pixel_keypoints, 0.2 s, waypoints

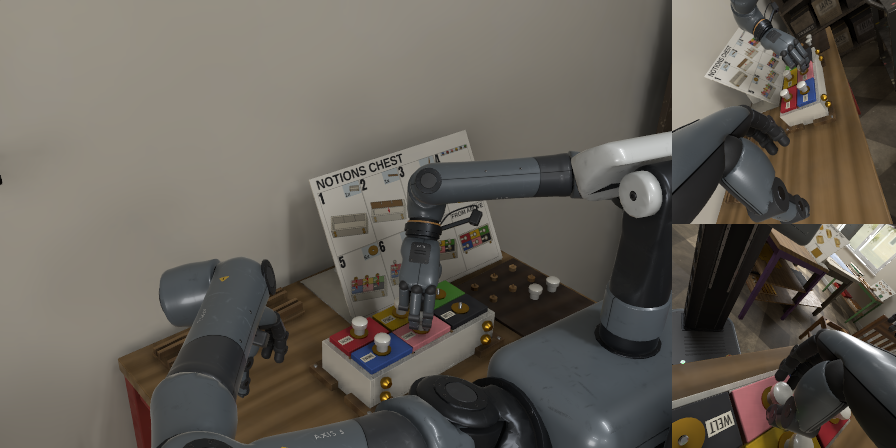R 155 161 1356, 0 86 50, -23 49 -84, 29, tips 17 24 123, 26 69 125, 6 70 125, -13 40 66. L -111 207 1096, 0 86 50, -43 45 -78, 66, tips 17 -6 124, 27 -88 125, 6 -88 125, -13 -40 67. Base. Camera 936, 0 -87 -50

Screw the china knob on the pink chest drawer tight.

R590549500588624497584644503t500505500i500495500m500495500r500500499 L418612500406743498438687501t500500500i501499500r500500500 B500500500
